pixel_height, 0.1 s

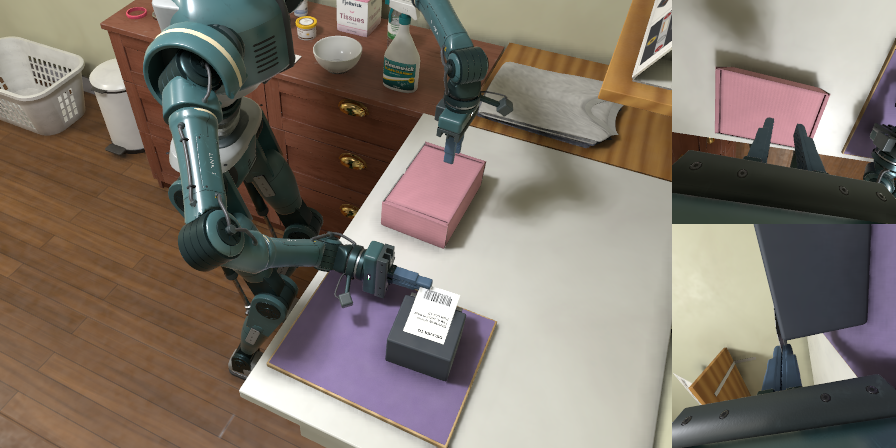R 159 935 718, 92 1 -39, -1 100 -1, 0. L 234 832 987, 0 100 0, -49 0 -87, 28. Base. Camera 1027, -1 73 69, 100 1 0

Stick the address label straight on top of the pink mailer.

R425280109500500500500 L452151195 B500500500
